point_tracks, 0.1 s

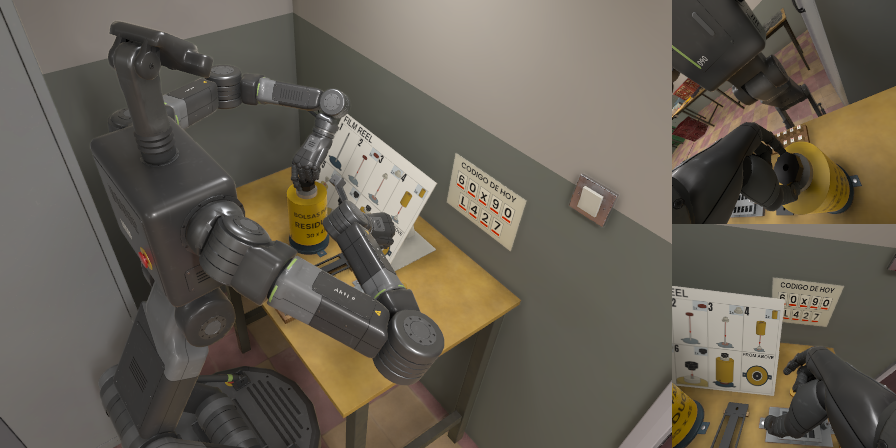R 79 25 1284, -17 33 93, 94 -22 25, 44, tips 15 7 125, 15 87 126, 7 43 74, -10 40 66, -21 39 59. L -80 -113 1425, -1 74 67, 62 -52 59, 27, tips 15 -18 124, 15 -75 125, 6 -45 63, -11 -42 56, -22 -42 51. Base. Camera 1097, 0 -74 -67
0: (380.0, 216.4, 1.173)
1: (355.3, 236.2, 1.276)
2: (379.6, 230.4, 1.293)
3: (0.015, 0.007, 0.125)
4: (0.015, 0.087, 0.126)
5: (0.007, 0.043, 0.074)
6: (-0.010, 0.040, 0.066)
7: (-0.021, 0.039, 0.059)
10: (303.9, 143.3, 1.345)
11: (311.1, 176.8, 1.439)
12: (299.6, 185.1, 1.411)
13: (0.015, -0.018, 0.124)
14: (0.015, -0.075, 0.125)
15: (0.006, -0.045, 0.063)
16: (-0.011, -0.042, 0.056)
17: (-0.022, -0.042, 0.051)
base: (0.000, 0.000, 0.000)

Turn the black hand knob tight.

0: (380.0, 216.4, 1.173)
1: (355.2, 236.3, 1.276)
2: (379.7, 230.4, 1.293)
6: (-0.010, 0.040, 0.065)
10: (304.0, 143.3, 1.343)
11: (309.3, 175.7, 1.441)
12: (301.6, 186.0, 1.407)
13: (0.016, -0.016, 0.124)
14: (0.016, -0.077, 0.125)
15: (0.006, -0.044, 0.063)
16: (-0.010, -0.042, 0.056)
